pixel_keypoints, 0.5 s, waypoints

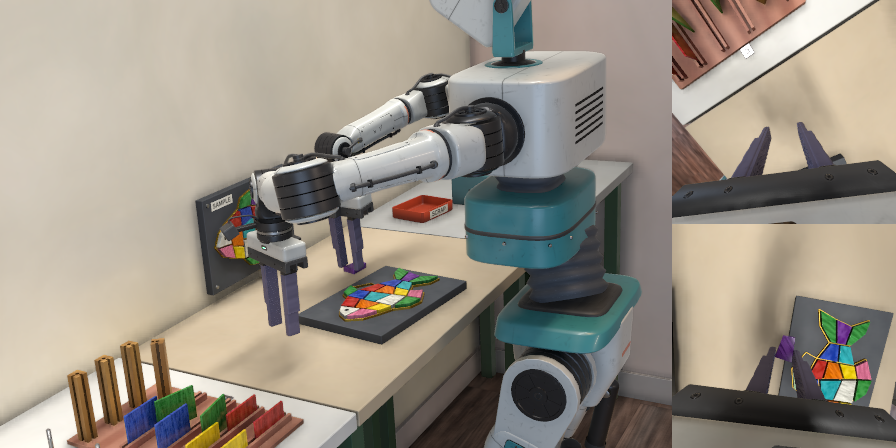R 31 82 2013, 14 92 38, 80 12 -59, 31. L -95 181 1702, 8 95 30, -58 -20 79, 49. Base. Camera 751, -8 -95 -30

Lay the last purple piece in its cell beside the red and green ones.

R512492477514567478527575475 L441554500 B500500500
